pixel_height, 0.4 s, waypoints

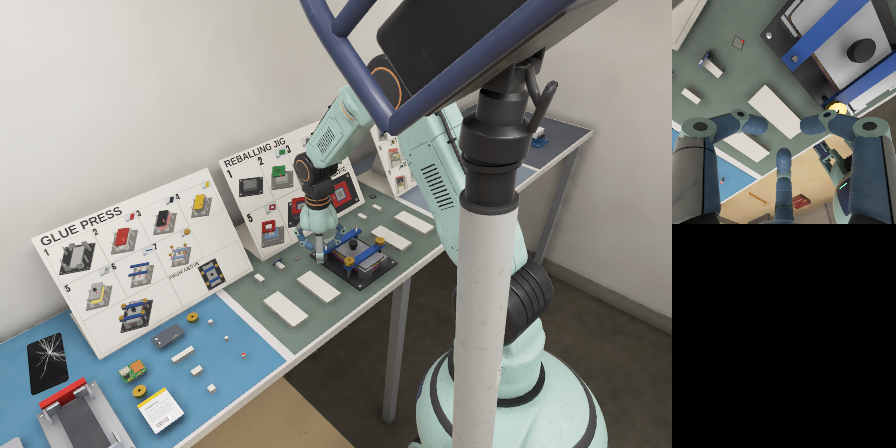R -50 737 876, 1 100 0, 88 -1 -47, 39, tips 0 -28 132, 24 14 132, -24 14 132. Base. Camera 839, -1 59 80, 100 1 0

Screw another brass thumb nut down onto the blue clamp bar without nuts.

R278264099500405501503t500499500i501501500m499501500 B500500500
